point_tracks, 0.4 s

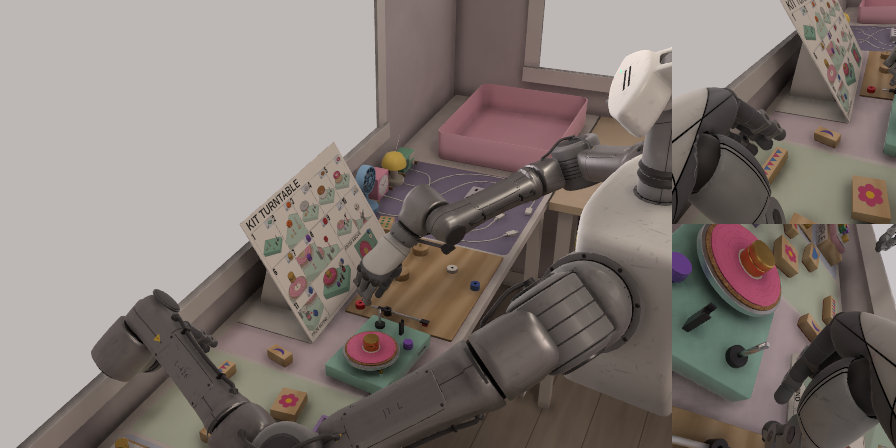R 80 157 1762, -18 68 71, -72 40 -57, 8, tips 16 32 133, 18 66 134, 7 47 78, -11 43 70. L -222 253 1442, 52 64 57, 19 56 -81, 104, tips 9 10 133, 25 -112 135, 7 -113 135, -11 -113 131. Base. Camera 1114, -5 -86 -51
0: (385.0, 259.7, 1.677)
1: (376.7, 293.0, 1.770)
2: (367.7, 298.8, 1.754)
3: (0.016, 0.032, 0.133)
4: (0.018, 0.066, 0.134)
5: (0.007, 0.047, 0.078)
6: (-0.011, 0.043, 0.070)
10: (165.3, 328.1, 1.374)
11: (211.1, 392.3, 1.392)
12: (206.7, 342.9, 1.492)
13: (0.009, 0.010, 0.133)
14: (0.025, -0.112, 0.135)
15: (0.007, -0.113, 0.135)
16: (-0.011, -0.113, 0.131)
base: (0.000, 0.000, 0.000)

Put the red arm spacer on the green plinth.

0: (372.5, 256.9, 1.712)
1: (370.1, 287.9, 1.809)
2: (356.1, 293.8, 1.793)
3: (0.015, 0.028, 0.134)
4: (0.017, 0.074, 0.135)
5: (0.007, 0.048, 0.080)
6: (-0.011, 0.043, 0.072)
10: (165.2, 328.3, 1.374)
11: (211.0, 392.4, 1.392)
12: (206.6, 343.0, 1.492)
